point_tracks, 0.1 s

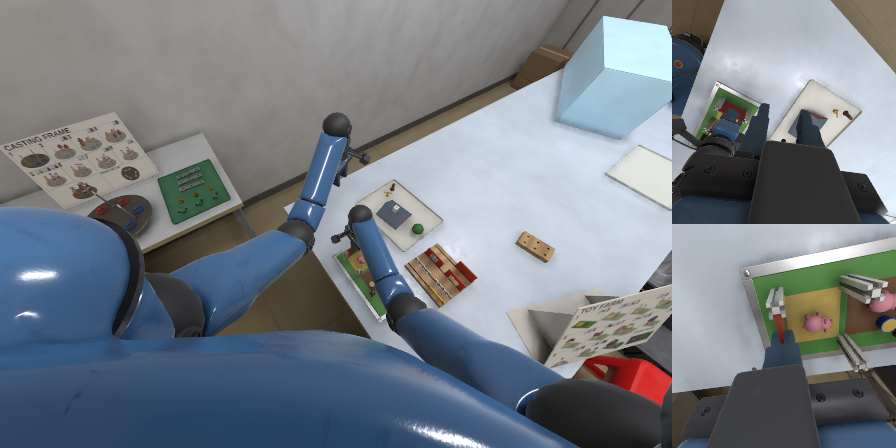R 77 93 908, 0 53 85, 56 70 -44, 3. L 13 -166 808, 5 43 90, 53 -78 34, 36. Base. Camera 893, 0 -53 -85
0: (356.5, 231.2, 0.806)
1: (352.4, 243.8, 0.913)
2: (355.8, 248.0, 0.903)
10: (337.5, 153.5, 0.700)
11: (342.7, 171.7, 0.818)
12: (334.5, 182.7, 0.799)
base: (0.000, 0.000, 0.000)

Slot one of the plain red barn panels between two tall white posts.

0: (356.3, 232.2, 0.812)
1: (352.5, 244.7, 0.918)
2: (355.4, 248.5, 0.909)
10: (337.6, 153.6, 0.700)
11: (342.8, 171.7, 0.818)
12: (334.6, 182.7, 0.798)
